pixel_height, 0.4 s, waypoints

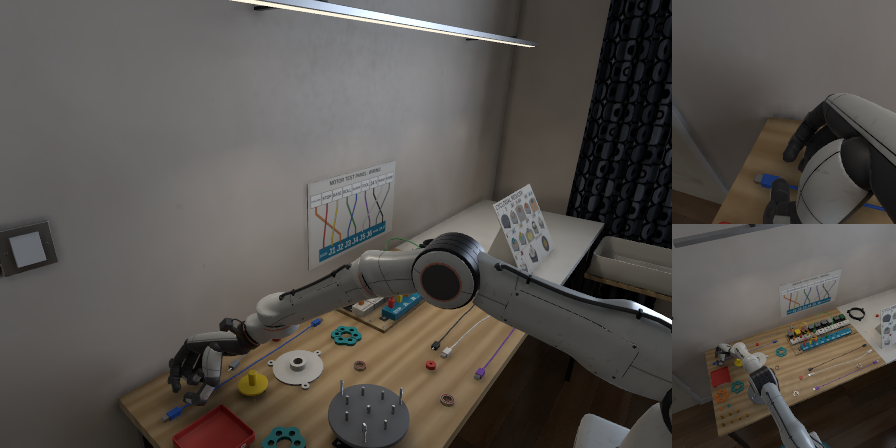R -341 681 715, -42 77 -49, -76 1 66, 13, tips 24 42 154, 25 91 156, 9 62 106, -14 57 94, -30 55 85. Base. Camera 717, 0 35 94, 100 -1 0

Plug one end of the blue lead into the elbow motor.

R173410012501499501499i499500500m500500499r500500499l500500500 B500500500
